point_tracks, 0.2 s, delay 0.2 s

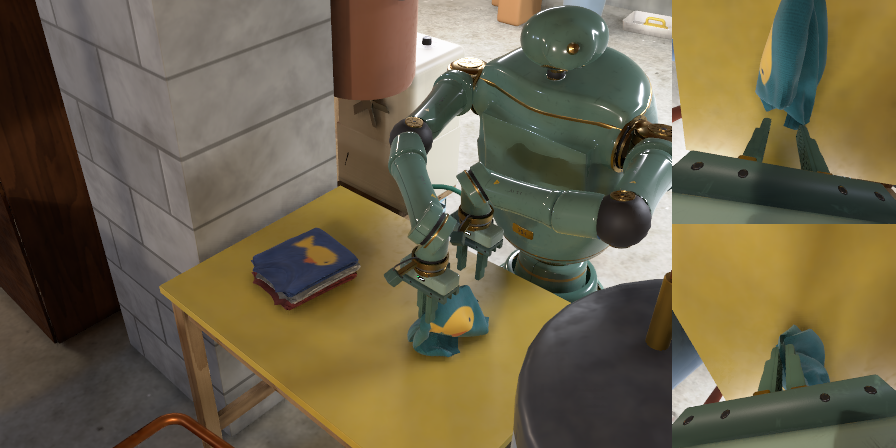R 179 178 1410, 3 81 58, -70 -40 60, 7. L 284 94 1506, 4 82 58, -69 -40 60, 36. Base. Camera 1098, -3 -82 -58
0: (428.6, 265.9, 1.340)
1: (431.0, 316.5, 1.402)
2: (420.6, 310.1, 1.418)
10: (474.0, 221.2, 1.437)
11: (459.1, 261.9, 1.523)
12: (480.6, 273.5, 1.489)
base: (0.000, 0.000, 0.000)

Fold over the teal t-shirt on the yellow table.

0: (428.6, 266.0, 1.340)
1: (430.5, 316.3, 1.403)
2: (420.9, 310.4, 1.417)
10: (472.8, 225.6, 1.474)
11: (458.6, 265.0, 1.561)
12: (479.0, 276.6, 1.526)
